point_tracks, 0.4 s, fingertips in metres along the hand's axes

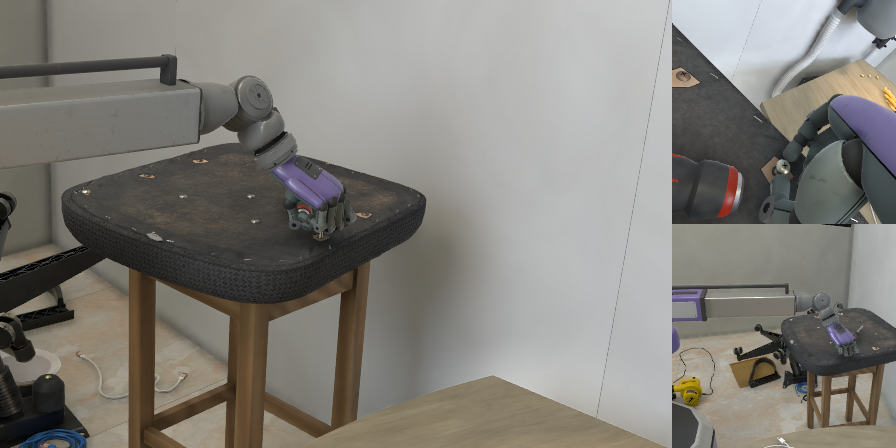R -25 17 1606, -3 87 49, 96 16 -24, 2, tips 18 32 105, 18 63 105, 7 36 86, -8 30 77, -18 32 69. Camera 783, 7 -93 -35
0: (319.7, 161.5, 1.548)
1: (311.1, 233.2, 1.609)
2: (325.3, 235.6, 1.604)
3 thumb: (0.018, 0.032, 0.105)
4 index: (0.018, 0.063, 0.105)
5 middle: (0.007, 0.036, 0.086)
6 ring: (-0.008, 0.030, 0.077)
7 little: (-0.018, 0.032, 0.069)

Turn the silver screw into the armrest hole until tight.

0: (324.0, 156.7, 1.564)
1: (313.2, 235.7, 1.599)
2: (326.2, 233.3, 1.611)
3 thumb: (0.018, 0.032, 0.104)
4 index: (0.018, 0.064, 0.105)
6 ring: (-0.009, 0.031, 0.078)
7 little: (-0.017, 0.032, 0.071)
